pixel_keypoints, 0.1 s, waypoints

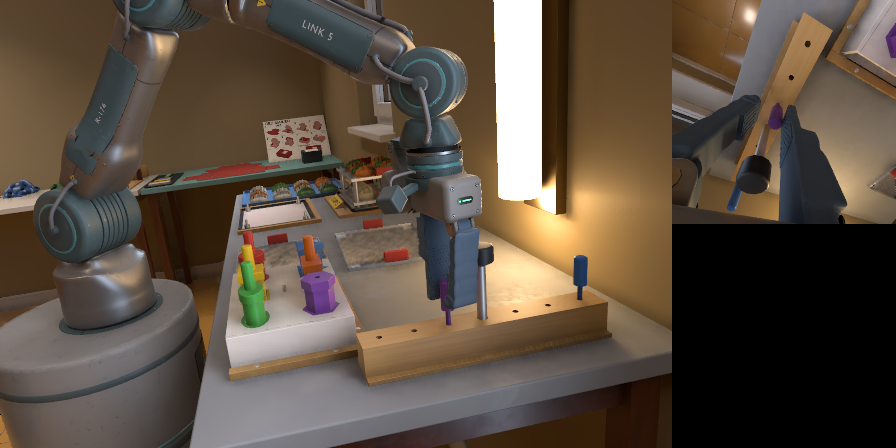R 133 83 589, 11 96 26, -32 -22 92, 30. Base. Camera 336, -11 -96 -26

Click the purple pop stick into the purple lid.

R598459500609603524600595477
